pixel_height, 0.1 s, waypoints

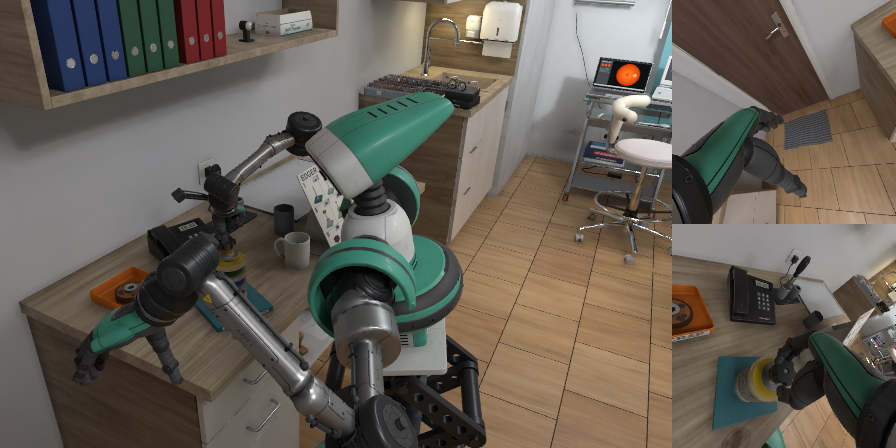R -273 699 1242, -1 100 -1, -10 1 100, 34, tips 5 22 122, 28 63 123, 8 81 126, -10 42 56, -22 42 52. L -266 543 586, 0 100 0, 99 0 -15, 96, tips 15 12 123, 21 -106 124, 4 -106 125, -13 -107 122, -28 -104 102. Base. Camera 914, 1 46 89, 100 -3 0

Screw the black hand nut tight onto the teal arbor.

R225240215500501498545t509482502i495538500m497518499r500499505l501498507 L136369373500500500500 B500500500
